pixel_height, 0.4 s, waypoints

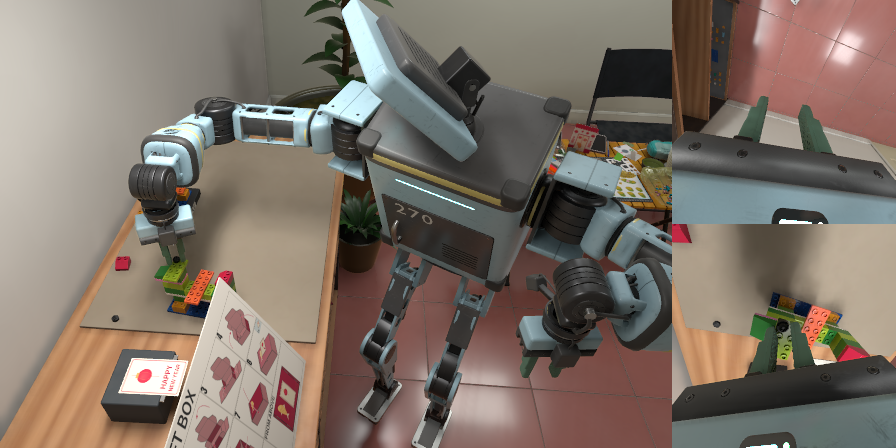R -344 815 765, 0 100 0, 95 0 32, 18. L 358 760 460, 0 100 0, 100 0 2, 40. Base. Camera 963, 1 68 73, 100 -1 0

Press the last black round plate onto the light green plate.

R151261154500514500497 L539368203500500500499 B500500500
